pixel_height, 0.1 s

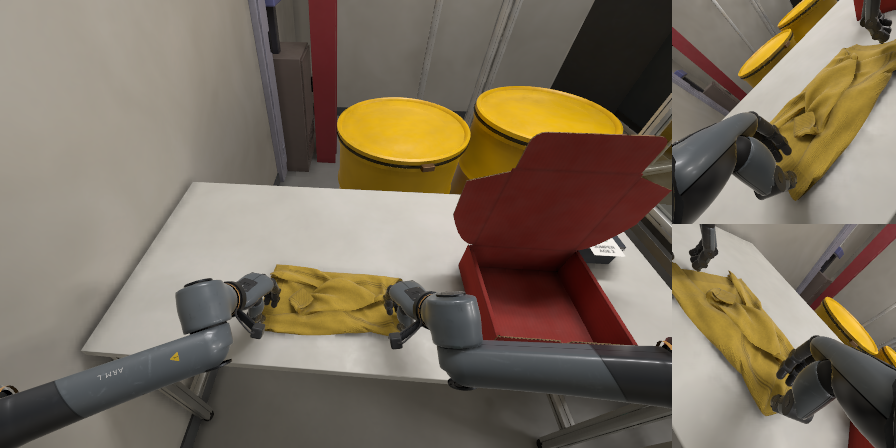R 136 616 310, 0 100 0, -27 0 96, 23, tips 17 27 123, 25 67 125, 6 66 124, -14 67 121. L -159 620 331, 1 100 1, -34 1 -94, 23, tips 16 -27 123, 25 -67 125, 6 -67 125, -14 -67 121. Base. Head 7 46. Camera 669, 0 72 70, 100 0 0

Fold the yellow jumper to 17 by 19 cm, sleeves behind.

R396314063500494500504t500498500i500501500m500501500r500501500 L266307051507496498503t500502500i500499500m500499500r500500500 B500500500
